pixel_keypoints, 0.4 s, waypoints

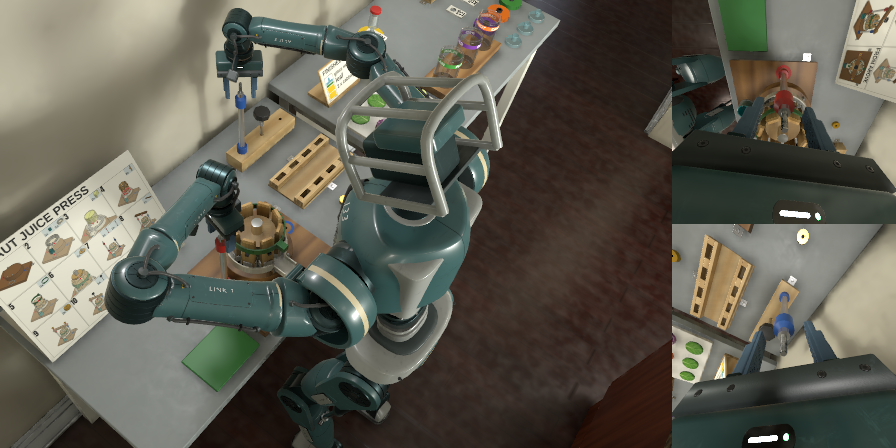R -245 -337 1566, -10 56 82, -98 6 -16, 54. L -251 29 1333, -11 55 82, -66 -66 36, 54. Base. Camera 1395, 11 -56 -82

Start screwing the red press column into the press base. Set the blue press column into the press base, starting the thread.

R403265518412317515397318519 L384485522380521515391538525 B500500500
